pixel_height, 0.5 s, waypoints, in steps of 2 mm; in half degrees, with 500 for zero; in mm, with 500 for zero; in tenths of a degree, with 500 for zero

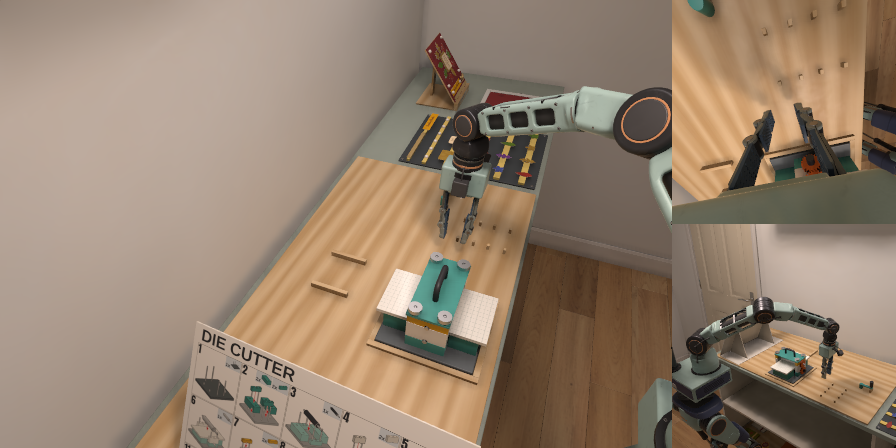R 251 760 838, -4 100 -6, 90 1 -43, 38. Base. Camera 1657, -3 65 76, 100 4 0

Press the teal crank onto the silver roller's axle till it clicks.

R449196460559499471500 B500500500
